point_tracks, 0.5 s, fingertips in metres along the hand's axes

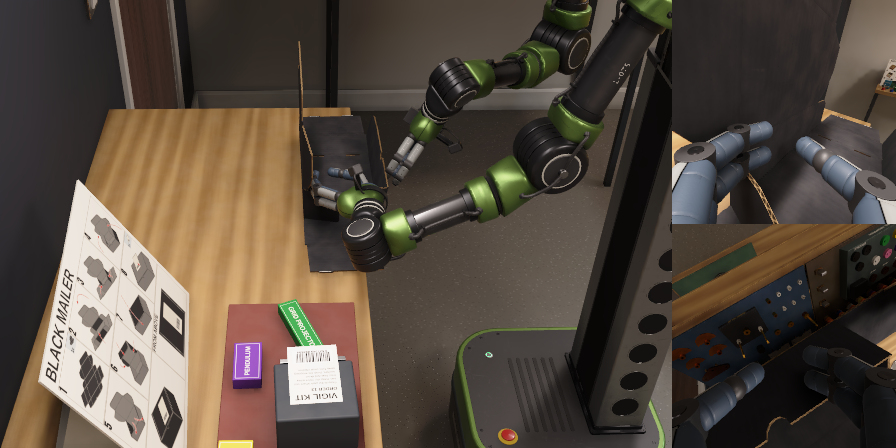R 120 -103 1784, -52 80 31, -19 24 -95, 33, tips 0 -26 143, 12 24 145, -12 24 145. L -19 -91 1696, -58 -44 69, 81 -40 43, 20, tips 0 19 146, 12 -18 147, -12 -18 146. Base. Camera 1974, 1 -78 -62
0: (426.4, 123.3, 1.747)
1: (395.4, 169.9, 1.809)
2: (392.2, 174.8, 1.759)
3 thumb: (0.000, -0.026, 0.143)
4 index: (0.012, 0.024, 0.145)
5 middle: (-0.012, 0.024, 0.145)
10: (362.3, 202.2, 1.614)
11: (333.4, 172.3, 1.705)
12: (316.6, 180.1, 1.688)
13 thumb: (0.000, 0.019, 0.146)
14 index: (0.012, -0.018, 0.147)
15 middle: (-0.012, -0.018, 0.146)
base: (0.000, 0.000, 0.000)

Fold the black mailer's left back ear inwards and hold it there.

0: (430.1, 111.1, 1.776)
1: (401.7, 160.9, 1.839)
2: (397.1, 162.6, 1.761)
3 thumb: (0.000, -0.037, 0.146)
4 index: (0.012, 0.035, 0.147)
5 middle: (-0.012, 0.043, 0.147)
10: (363.5, 207.8, 1.637)
11: (335.2, 176.6, 1.727)
12: (317.2, 181.4, 1.703)
13 thumb: (0.000, 0.020, 0.145)
14 index: (0.012, -0.018, 0.146)
15 middle: (-0.012, -0.024, 0.147)
